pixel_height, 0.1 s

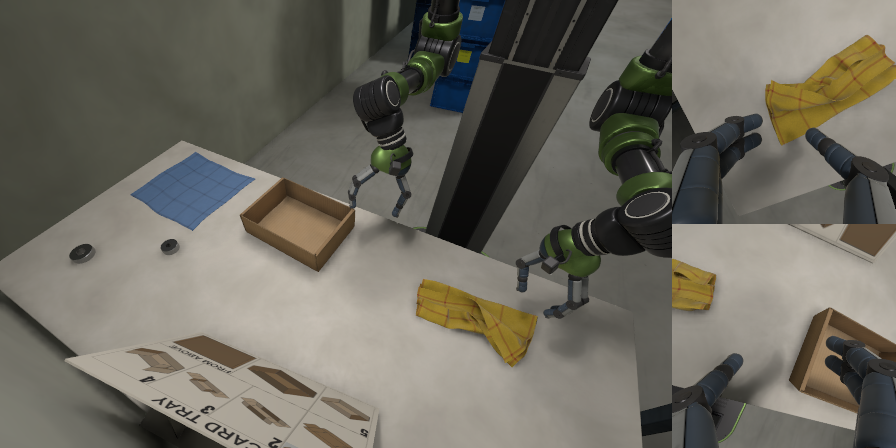R 83 524 510, -28 88 -38, -96 -27 7, 90, tips 0 -54 145, 12 53 146, -12 53 146. L 387 556 287, -13 96 -25, -47 16 87, 47, tips 0 33 146, 12 -31 147, -12 -32 146. Base. Camera 693, -1 76 66, 100 2 0

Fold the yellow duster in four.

R384214158501482509495t500503500i500497500m500497500 L538297131490517502499t500501500i500500500m500500500 B500500500
